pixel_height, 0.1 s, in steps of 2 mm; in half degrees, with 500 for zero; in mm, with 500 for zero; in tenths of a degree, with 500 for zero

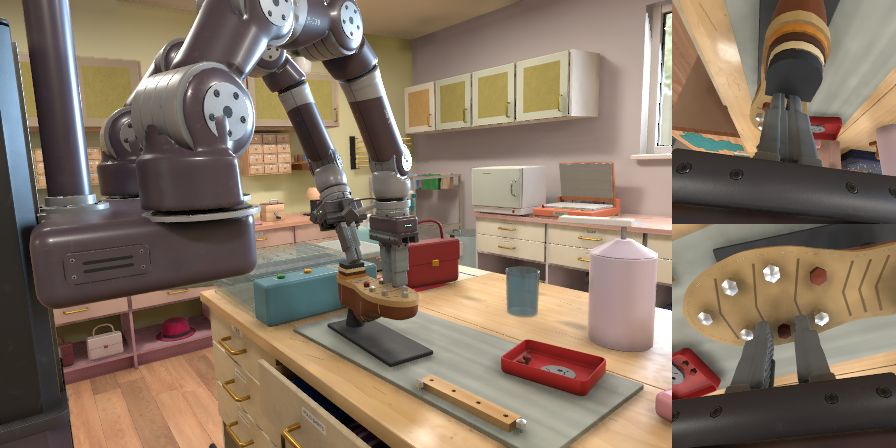R 103 232 868, 1 100 0, -48 1 88, 23. L 29 203 947, 24 86 -45, 88 0 47, 2. Base. Camera 1178, -1 14 99, 100 5 0

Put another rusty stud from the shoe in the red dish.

R394279471500500500500 L353260483500500500504 B500500500
